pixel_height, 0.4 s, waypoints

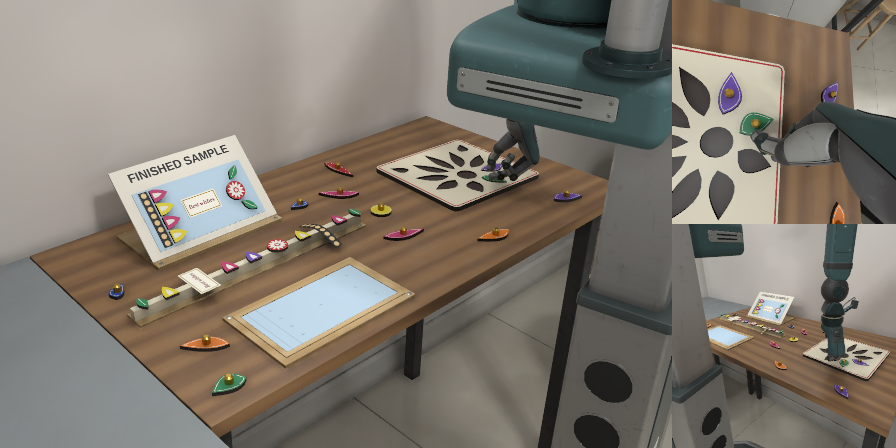R 307 634 1345, -60 80 1, 80 60 0, 0, tips 56 47 115, 20 45 119, 5 40 64. Base. Camera 671, 0 48 88, 100 0 0

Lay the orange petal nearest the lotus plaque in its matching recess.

R501208037499426500500t500500500i500500500m500500500 B500500500
